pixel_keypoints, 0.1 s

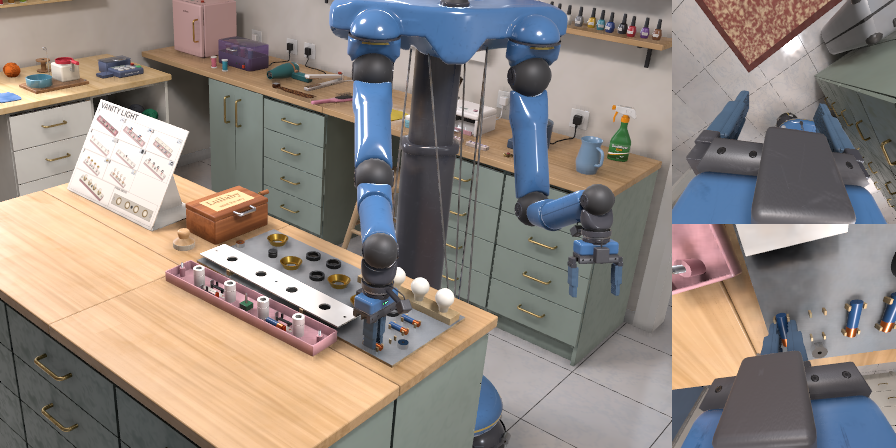R 82 257 1754, -5 90 43, 67 -29 68, 13. L 627 162 1929, 2 98 19, -100 3 -6, 94. Base. Camera 999, 4 -90 -43

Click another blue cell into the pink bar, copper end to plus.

R540600499533673502539667497 L757526500
